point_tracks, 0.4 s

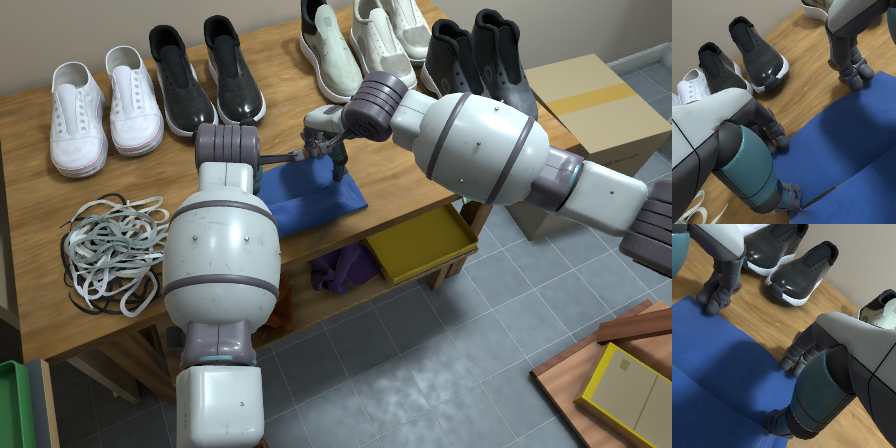R -20 -128 940, -1 56 83, -56 -69 46, 60, tips 21 18 153, 30 98 155, 6 98 155. L -171 -72 900, -1 57 82, 30 79 -54, 54, tips 21 -21 153, 30 -95 155, 6 -97 154. Base. Camera 1495, 1 -56 -83
0: (324.9, 117.0, 0.840)
1: (336.2, 173.2, 0.921)
2: (315.1, 148.9, 0.958)
3: (0.021, 0.018, 0.153)
4: (0.030, 0.098, 0.155)
5: (0.006, 0.098, 0.155)
10: (238.8, 143.4, 0.801)
11: (252.3, 200.9, 0.880)
12: (245.0, 172.7, 0.920)
13: (0.021, -0.021, 0.153)
14: (0.030, -0.095, 0.155)
15: (0.006, -0.097, 0.154)
base: (0.000, 0.000, 0.000)

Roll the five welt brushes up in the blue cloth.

0: (325.1, 117.5, 0.841)
1: (336.4, 173.6, 0.922)
2: (315.2, 149.3, 0.959)
3: (0.021, 0.019, 0.153)
5: (0.006, 0.097, 0.155)
10: (239.1, 144.2, 0.803)
11: (252.8, 202.1, 0.881)
12: (245.2, 172.9, 0.922)
13: (0.021, -0.019, 0.153)
14: (0.030, -0.097, 0.155)
